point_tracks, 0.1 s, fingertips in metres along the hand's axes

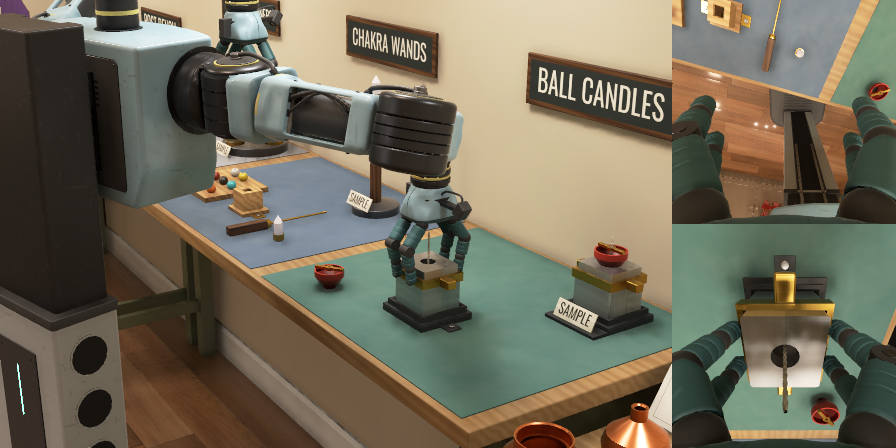R 142 65 1525, 1 94 33, -85 18 -49, 70, tips 18 -42 131, 19 44 131, -19 44 131, -19 -42 131. L -163 -248 1775, 1 94 33, 73 22 -65, 112, tips 19 66 131, 19 -66 131, -19 -66 131, -19 66 131. Camera 643, -1 -94 -33
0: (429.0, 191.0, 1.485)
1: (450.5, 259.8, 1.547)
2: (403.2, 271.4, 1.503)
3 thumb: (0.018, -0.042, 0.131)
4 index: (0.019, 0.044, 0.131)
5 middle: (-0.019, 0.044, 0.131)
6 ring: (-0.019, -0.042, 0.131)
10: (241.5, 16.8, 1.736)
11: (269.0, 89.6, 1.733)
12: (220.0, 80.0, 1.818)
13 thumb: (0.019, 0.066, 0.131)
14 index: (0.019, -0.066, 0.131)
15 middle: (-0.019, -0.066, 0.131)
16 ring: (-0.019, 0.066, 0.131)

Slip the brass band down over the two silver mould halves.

0: (428.9, 191.4, 1.486)
1: (447.2, 261.0, 1.545)
2: (406.3, 271.0, 1.507)
3 thumb: (0.018, -0.040, 0.131)
4 index: (0.019, 0.039, 0.131)
5 middle: (-0.019, 0.039, 0.131)
6 ring: (-0.019, -0.039, 0.131)
10: (241.4, 16.8, 1.736)
11: (269.0, 89.6, 1.733)
12: (220.0, 80.0, 1.819)
